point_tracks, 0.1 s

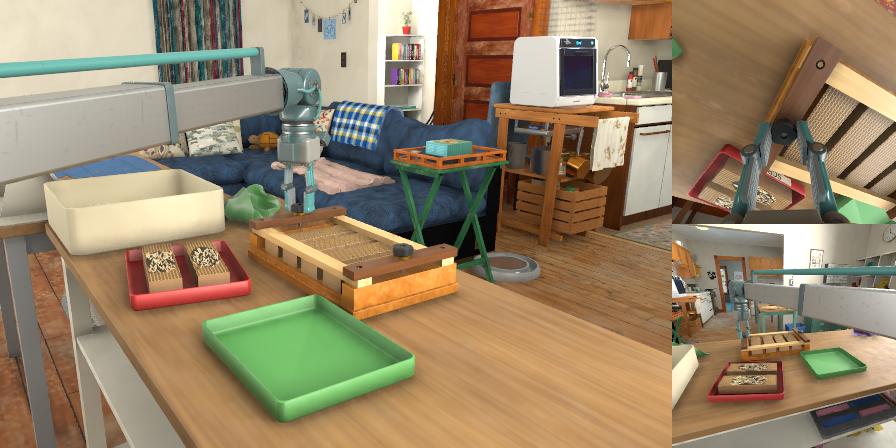R -73 -41 1177, 0 96 27, 89 12 -44, 30. Camera 1179, 0 -96 -27
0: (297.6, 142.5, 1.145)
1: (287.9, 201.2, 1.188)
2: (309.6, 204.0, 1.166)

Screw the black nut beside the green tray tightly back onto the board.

0: (297.2, 142.5, 1.144)
1: (293.3, 200.3, 1.196)
2: (303.1, 205.1, 1.157)
